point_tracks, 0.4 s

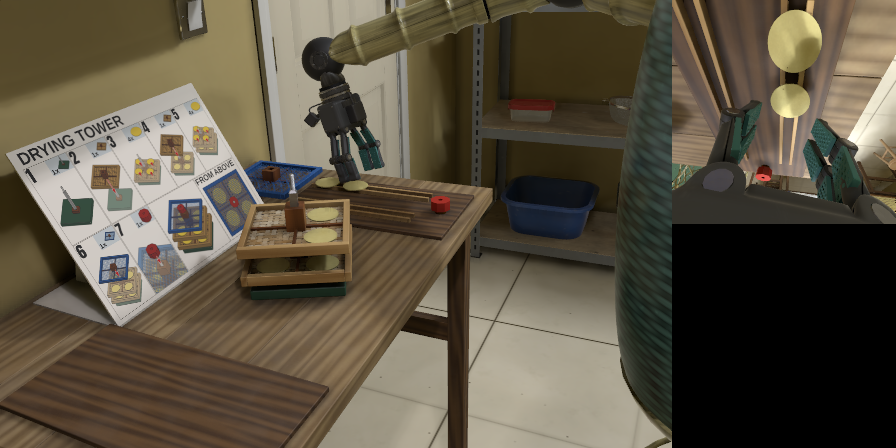R 51 -115 1409, 33 92 19, 65 -37 66, 66. Camera 560, -7 -90 -43
0: (340.6, 111.4, 1.386)
1: (346.1, 173.9, 1.381)
2: (372.6, 160.6, 1.438)

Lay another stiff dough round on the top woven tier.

0: (339.9, 114.8, 1.389)
1: (345.4, 177.2, 1.384)
2: (371.9, 163.7, 1.441)
